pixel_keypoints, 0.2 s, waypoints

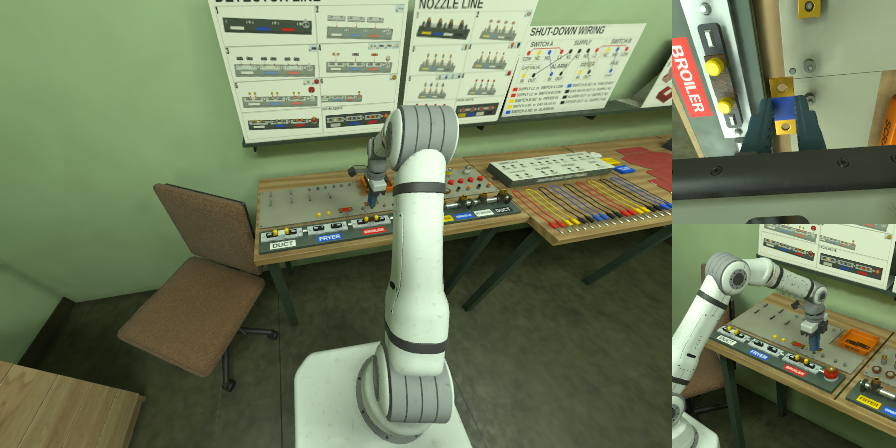R 140 -88 880, 0 69 73, -20 -71 67, 19. Camera 627, 0 -69 -72

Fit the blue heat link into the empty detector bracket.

R526433478524474487523470473
